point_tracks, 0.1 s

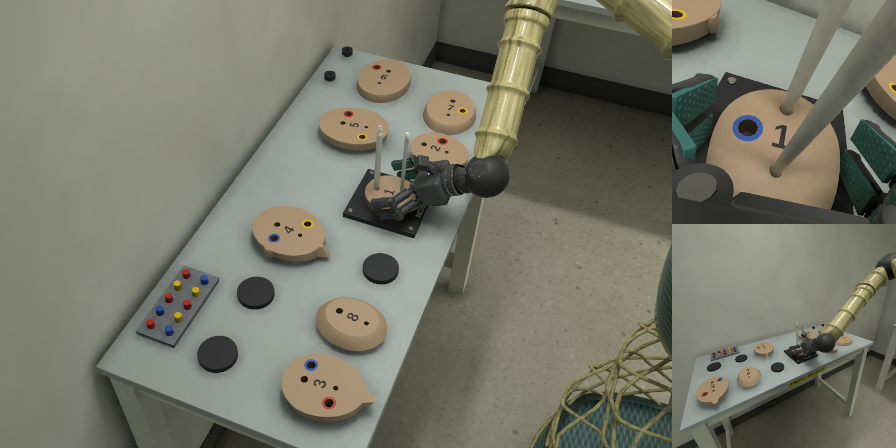R 107 -72 1563, -80 9 59, 38 -68 63, 112. Base. Camera 1932, 0 -68 -73
0: (435.3, 181.7, 1.492)
1: (374.4, 209.7, 1.522)
2: (395.8, 169.2, 1.605)
base: (0.000, 0.000, 0.000)

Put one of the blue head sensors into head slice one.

0: (440.2, 180.5, 1.485)
1: (379.0, 208.7, 1.515)
2: (400.2, 168.0, 1.597)
